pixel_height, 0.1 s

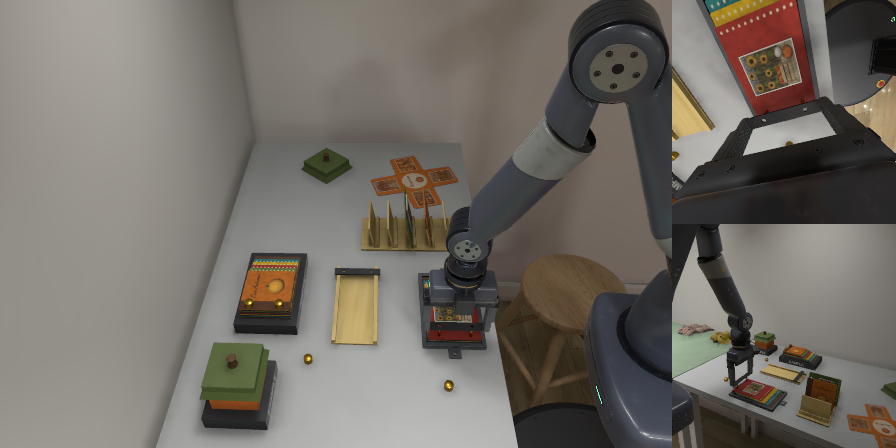R 184 810 632, 0 100 0, 100 0 -7, 98. Base. Camera 869, -3 66 75, 100 5 0

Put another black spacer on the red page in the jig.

R455323056500500500497 B500500500
